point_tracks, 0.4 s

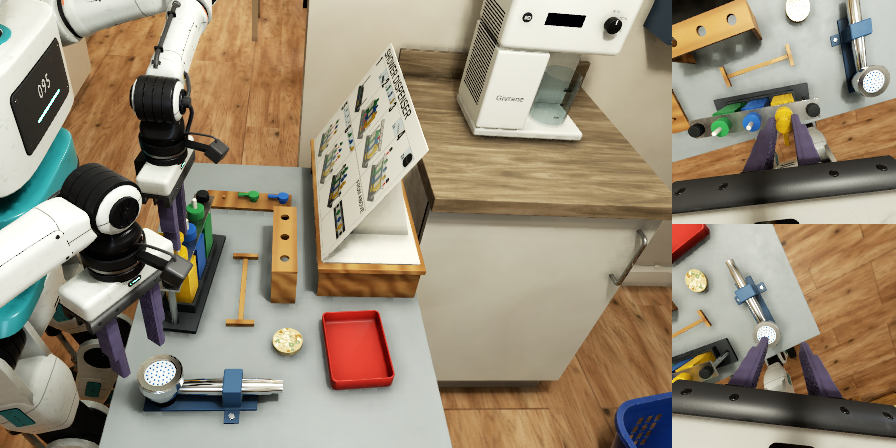R -265 169 722, -10 75 65, -52 52 -68, 50. L -272 20 918, -10 75 65, -9 65 -76, 24. Base. Camera 1638, 10 -75 -65
0: (122.9, 289.0, 0.644)
1: (156.9, 332.0, 0.746)
2: (116.4, 367.8, 0.698)
10: (168.0, 178.3, 0.840)
11: (170.9, 243.8, 0.901)
12: (179.2, 226.6, 0.935)
base: (0.000, 0.000, 0.000)

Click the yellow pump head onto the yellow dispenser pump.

0: (123.3, 289.1, 0.644)
1: (156.9, 332.1, 0.746)
2: (116.5, 367.9, 0.698)
10: (168.8, 184.5, 0.847)
11: (172.6, 246.8, 0.913)
12: (178.8, 233.7, 0.938)
